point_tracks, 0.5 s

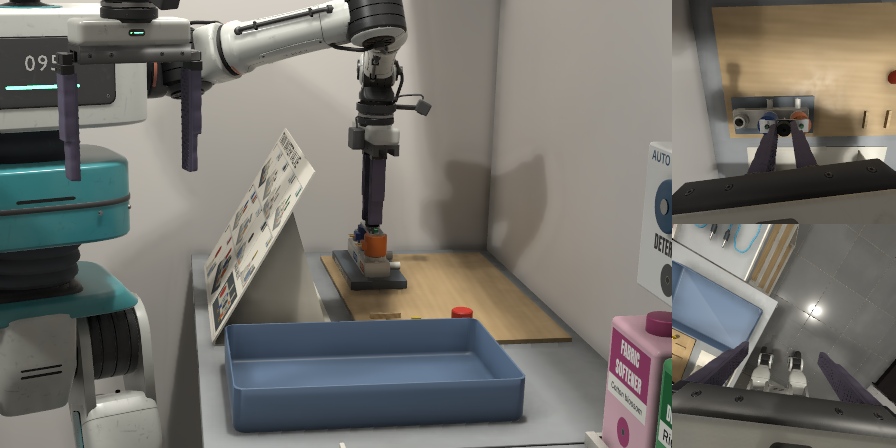R -234 -68 1243, -2 97 24, -87 10 -48, 128. L 64 -15 1925, -3 97 24, 28 24 -93, 24. Base. Camera 566, 2 -97 -24
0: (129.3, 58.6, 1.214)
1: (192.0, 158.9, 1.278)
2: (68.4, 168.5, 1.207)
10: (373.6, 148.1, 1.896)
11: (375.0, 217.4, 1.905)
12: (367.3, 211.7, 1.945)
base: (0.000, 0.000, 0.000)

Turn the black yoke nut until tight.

0: (129.6, 58.7, 1.214)
1: (192.2, 159.0, 1.278)
2: (68.7, 168.5, 1.207)
10: (374.0, 147.9, 1.896)
11: (367.8, 215.2, 1.917)
12: (375.4, 213.5, 1.932)
